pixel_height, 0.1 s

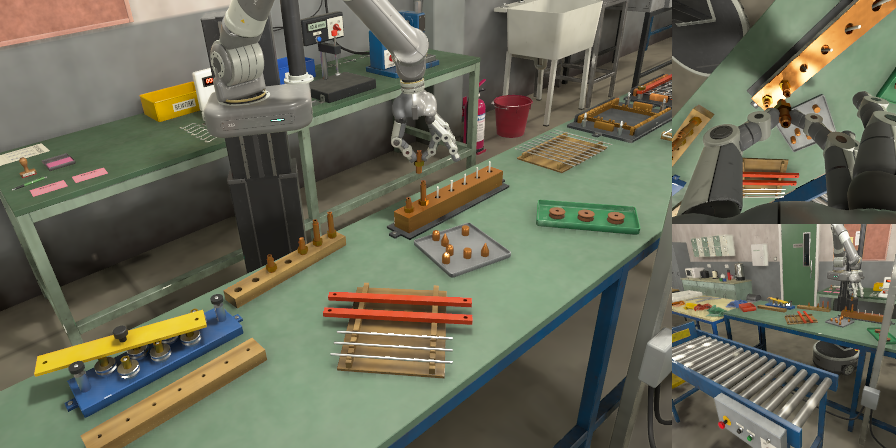R 171 590 1364, 7 100 -1, 99 -7 -10, 9, tips 0 -17 175, 30 95 175, 0 15 178, -30 96 176. Base. Camera 801, -4 50 87, 100 9 0

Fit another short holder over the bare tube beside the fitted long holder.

R430154195500500499491t500524489i500500500m500462478r500500500 B500500500
